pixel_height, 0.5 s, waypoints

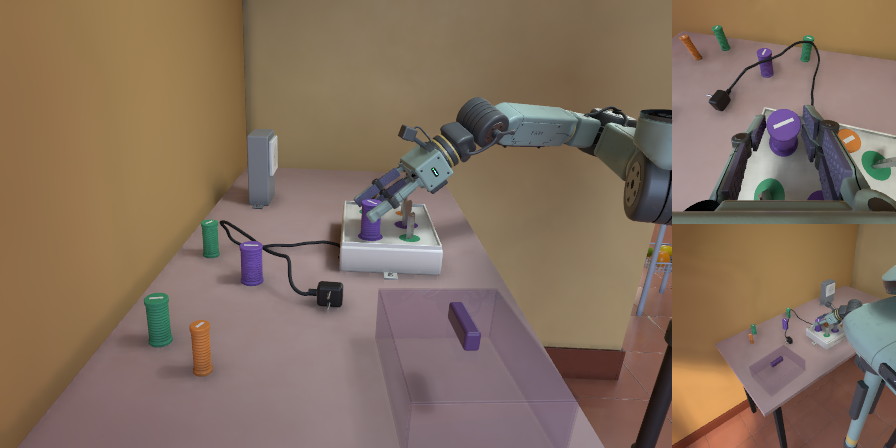R 75 289 858, -77 62 -17, -21 0 98, 47. Base. Camera 395, 1 35 94, 100 -3 0

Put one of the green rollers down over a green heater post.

R375180157500499500506 B500500500
